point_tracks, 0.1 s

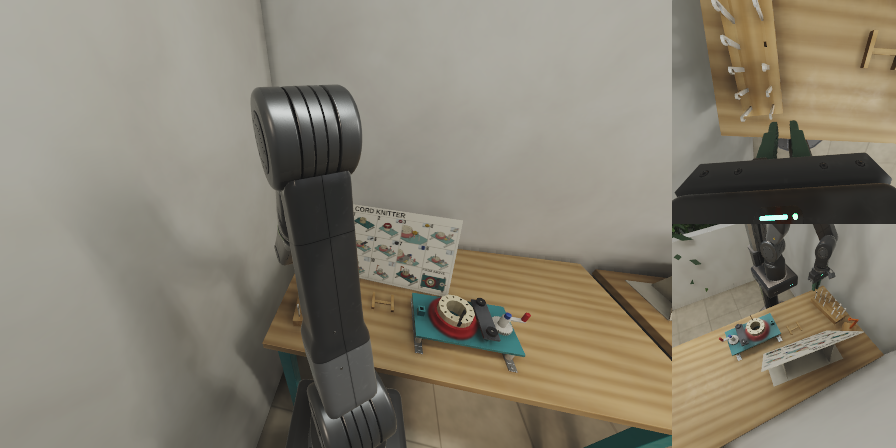R -53 232 721, 1 82 57, 100 2 -5, 16. Base. Camera 1561, 0 -82 -57
0: (315.9, 269.9, 0.652)
1: (312.4, 296.7, 0.721)
2: (323.8, 297.1, 0.720)
base: (0.000, 0.000, 0.000)

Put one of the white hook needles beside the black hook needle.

0: (309.1, 272.9, 0.664)
1: (306.0, 298.9, 0.733)
2: (317.2, 299.3, 0.732)
